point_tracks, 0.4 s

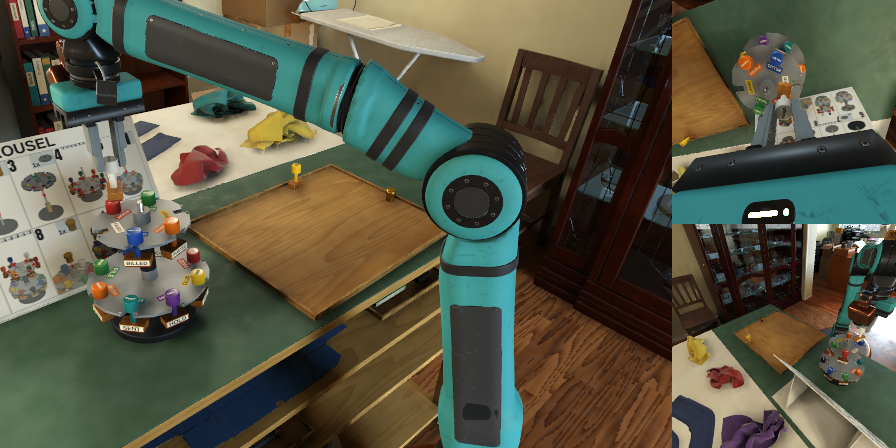R -342 -97 821, -7 84 54, -73 32 -61, 22. Camera 1523, 7 -85 -53
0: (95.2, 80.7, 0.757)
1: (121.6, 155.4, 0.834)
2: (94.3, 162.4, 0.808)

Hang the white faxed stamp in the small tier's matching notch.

0: (57.7, 137.7, 0.763)
1: (79.2, 208.7, 0.833)
2: (67.0, 213.9, 0.818)
